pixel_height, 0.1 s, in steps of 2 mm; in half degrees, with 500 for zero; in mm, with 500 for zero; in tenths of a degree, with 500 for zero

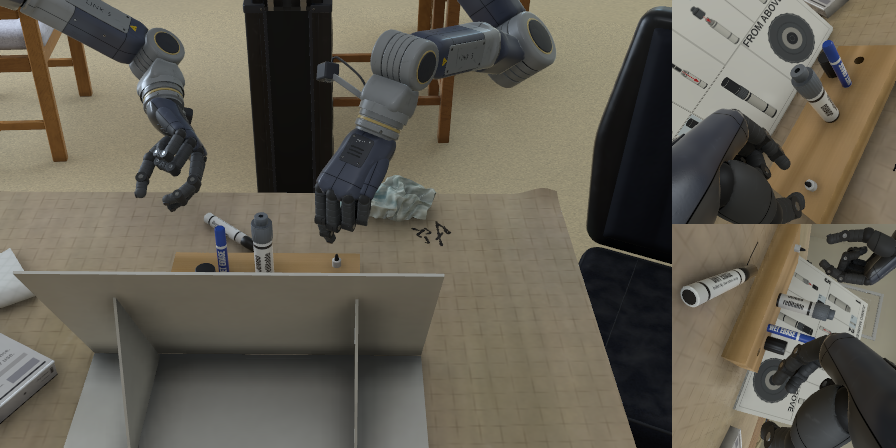R -258 721 1028, -41 48 -78, 89 0 -46, 36, tips 15 21 124, 24 72 125, 6 73 125, -10 40 65, -21 39 60. L 1 720 948, -3 100 2, 58 1 82, 14, tips 15 -27 124, 15 -67 125, 7 -43 75, -10 -40 66, -21 -39 60. Base. Camera 1691, 0 60 80, 100 1 0

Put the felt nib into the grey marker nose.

R155194484500499501501t500500500r500500499l500500500 L337234478498502497501t500501500i500501500m500500500r499500500l500500501
